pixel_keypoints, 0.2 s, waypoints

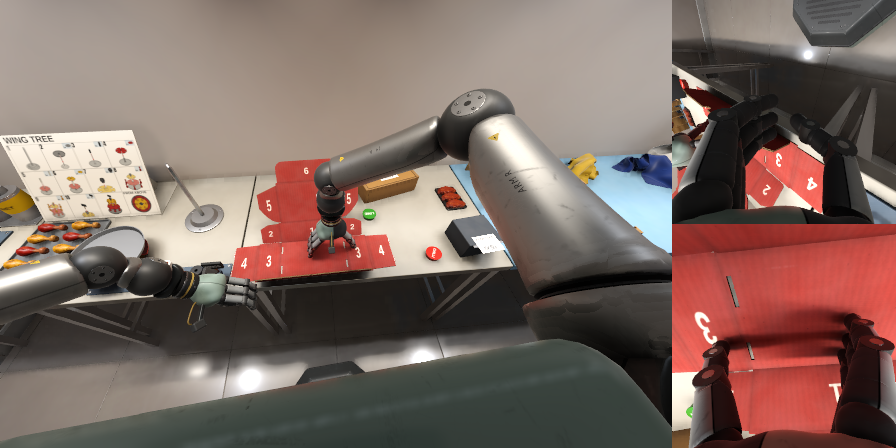R -15 77 761, -1 62 79, -99 8 -7, 126, tips 0 -75 145, 23 74 147, 0 76 146, -23 74 147. L -243 208 615, 61 43 67, -79 45 42, 13, tips 0 16 145, 23 -15 147, 0 -15 147, -23 -15 147. Base. Head -9 52. Camera 663, 0 -62 -78

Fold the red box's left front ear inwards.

R495505512515534510475539510t500502500i500503499m500498501r500499500 L377581561413601555422594551t500500500i500500500m500501500 B500499500 E501500
